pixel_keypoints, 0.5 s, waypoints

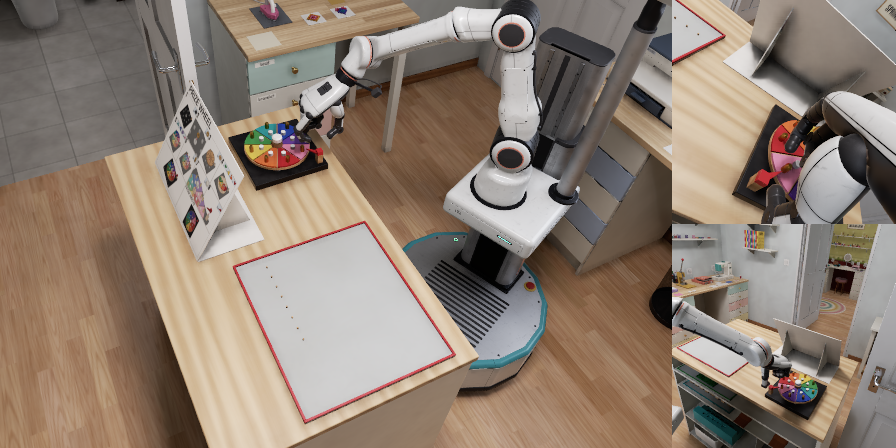R -52 -254 1752, -9 67 74, -91 25 -34, 31, tips 23 30 160, 23 102 160, 9 63 98, -14 58 86, -31 57 78. Base. Camera 1267, 5 -66 -75

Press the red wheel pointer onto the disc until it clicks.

R498295465506344469484351465t499486516i498515518m499499507r500498506l501499507 B500501500
